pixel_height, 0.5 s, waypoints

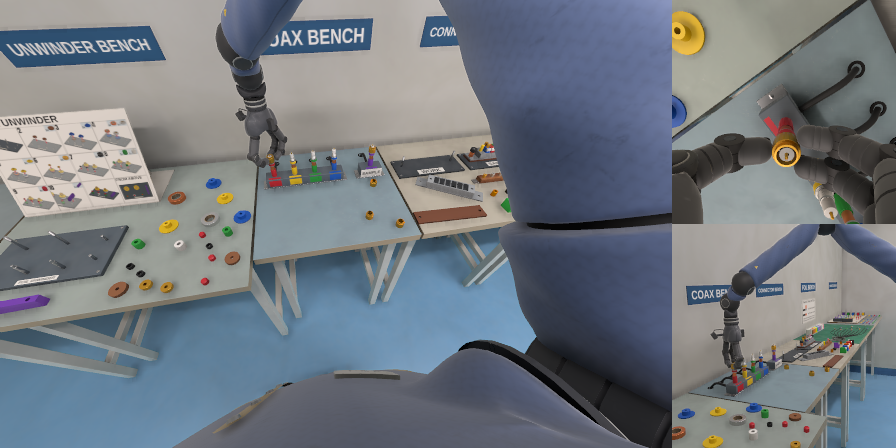R -229 457 672, 0 100 -1, 47 1 88, 19, tips 0 -21 159, 15 20 160, -15 20 160. Base. Camera 564, 0 77 64, 100 0 0

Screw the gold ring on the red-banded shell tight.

R269160107501544499482t500504498i500495499m500495499
